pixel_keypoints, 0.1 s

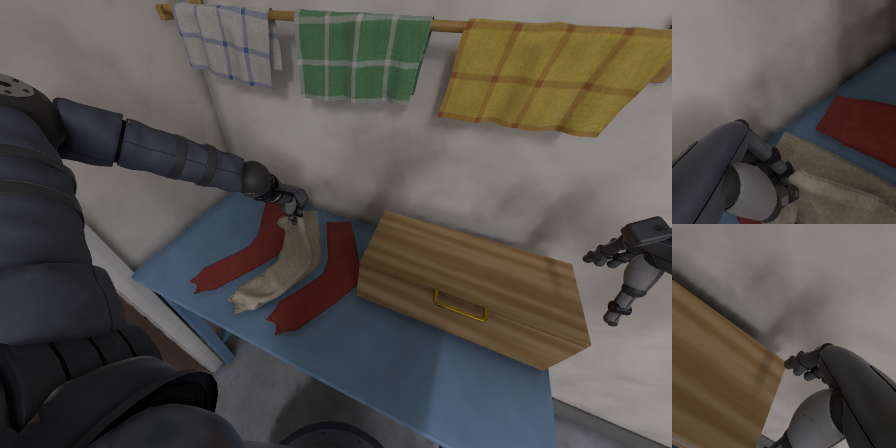R 425 97 405, 0 71 71, 42 -64 64, 96, tips 15 -12 123, 21 106 124, 4 106 125, -13 107 122, -28 104 102. L -112 -16 719, 0 71 71, -41 64 -64, 0, tips 15 -37 124, 21 -50 126, 5 -48 125, -12 -47 122, -28 -49 109. Base. Head 25 45. Camera 588, 0 -71 -71

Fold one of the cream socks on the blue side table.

R834514500 L457441526460494524463488523t505463481i497523489m500509494r500499500l500500500 B500500500
